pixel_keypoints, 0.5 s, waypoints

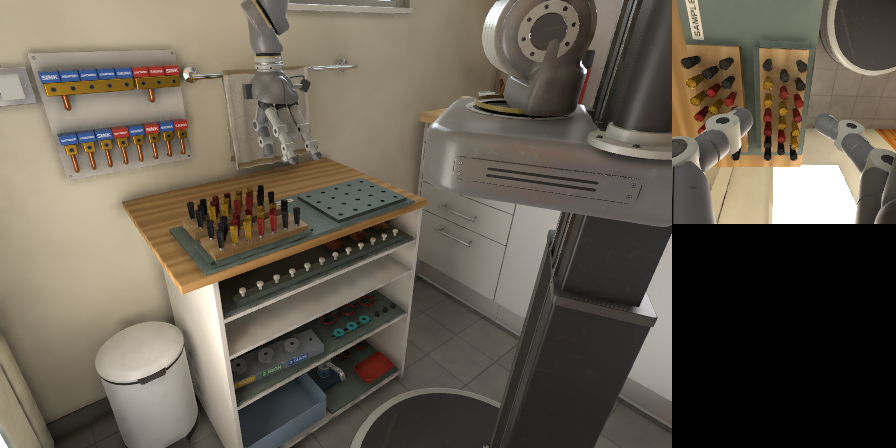R -139 -171 925, 2 91 41, 60 32 -73, 60, tips 0 -43 176, 30 121 160, 0 40 178, -30 124 157. Base. Camera 485, 1 -89 -45

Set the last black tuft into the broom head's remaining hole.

R434304492430381495449391489t500500500i500504496m500501501r500500500 B500500500
